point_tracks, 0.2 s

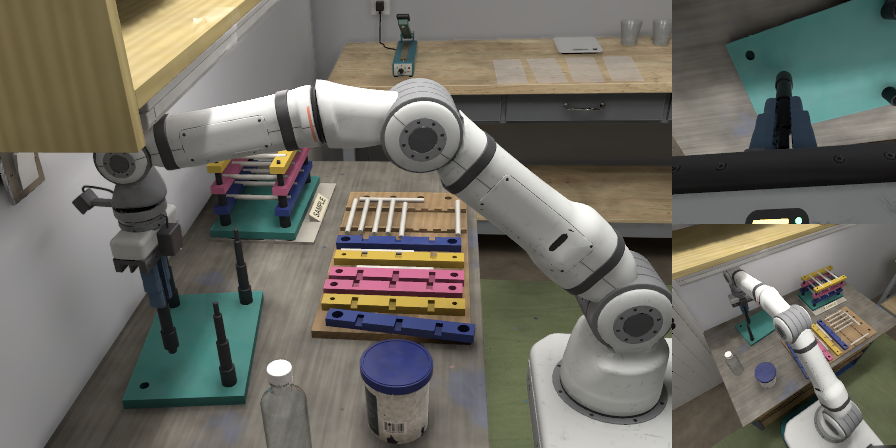R -252 102 994, 6 87 49, 22 -49 85, 11. Base. Camera 706, -6 -87 -49
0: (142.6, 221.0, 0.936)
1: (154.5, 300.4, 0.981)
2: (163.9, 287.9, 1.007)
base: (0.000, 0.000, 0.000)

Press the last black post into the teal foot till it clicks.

0: (120.6, 229.3, 0.925)
1: (135.3, 307.1, 0.974)
2: (142.1, 298.2, 0.993)
